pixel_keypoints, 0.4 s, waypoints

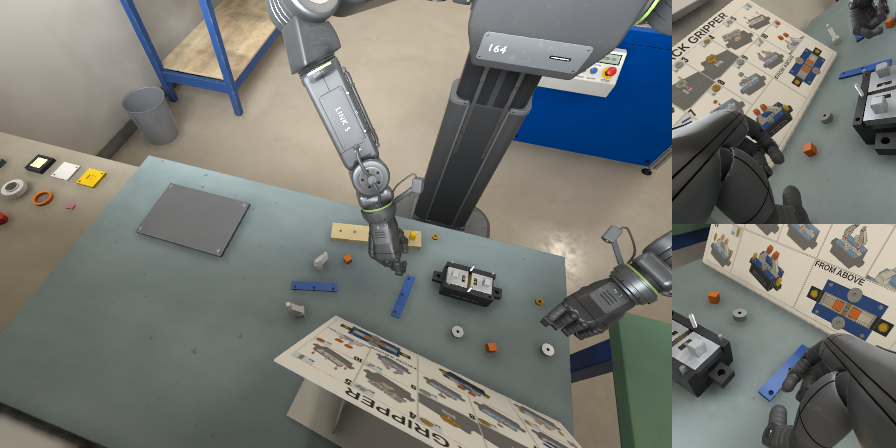R 142 71 703, 51 42 75, -17 91 -39, 7, tips 14 25 91, 15 53 92, 5 37 62, -8 34 56, -18 33 50. L 376 165 600, -20 59 79, 87 -26 41, 13, tips 14 -21 91, 14 -58 91, 5 -37 63, -8 -34 55, -18 -33 50. Base. Camera 677, -1 -54 -84

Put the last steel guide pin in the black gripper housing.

R519477530524503553525524550t500500500i500500500m500500500r500500500l500500500 L769595500t500500499i500501500m500500500r500500500l501500500 B500500500
